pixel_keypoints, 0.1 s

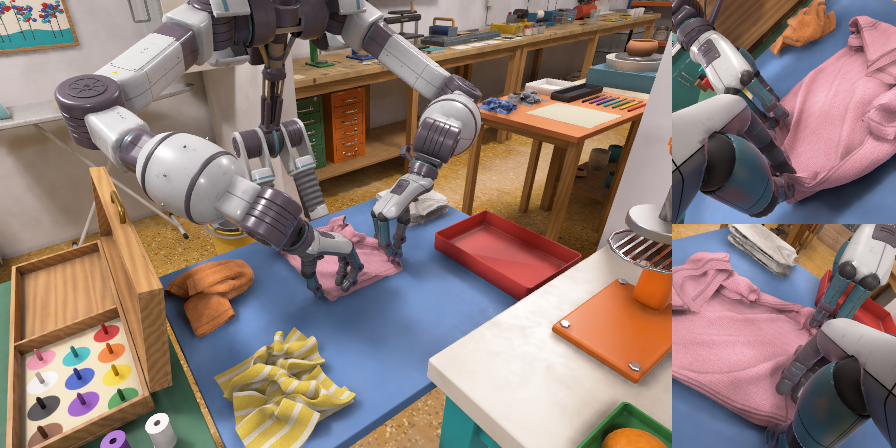R -12 131 880, 5 85 53, 84 -32 44, 34, tips 21 31 153, 30 86 154, 6 86 154. L 135 53 935, 12 90 42, 81 -33 48, 0, tips 22 -55 152, 30 -71 156, 6 -64 153. Base. Camera 585, -5 -86 -51

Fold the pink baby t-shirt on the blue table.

R489524499488596508496590491t503530490i499481494m500490496 L555460499t504471485i499528487m500509495
